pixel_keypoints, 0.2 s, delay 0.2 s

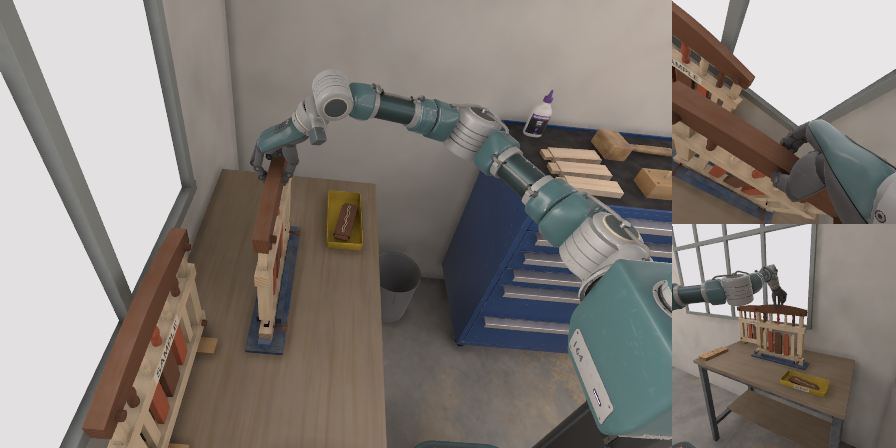R -129 -102 916, -9 70 70, -99 -10 -3, 24, tips 16 29 124, 24 68 125, 6 68 125, -10 43 56, -22 42 51. Base. Camera 951, 9 -71 -70

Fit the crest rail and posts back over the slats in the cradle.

R439358500446431500432429500t503530487i498484495m499485494r500500500l500500500 B500500500
